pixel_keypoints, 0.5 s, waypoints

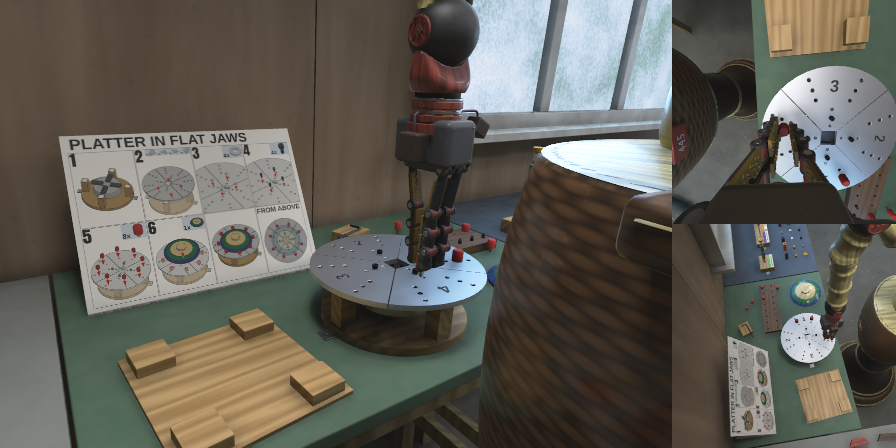R 120 38 622, -3 95 31, -59 -26 76, 16. Camera 1202, 3 -95 -32

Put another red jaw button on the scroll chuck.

R593431499593564502577553496
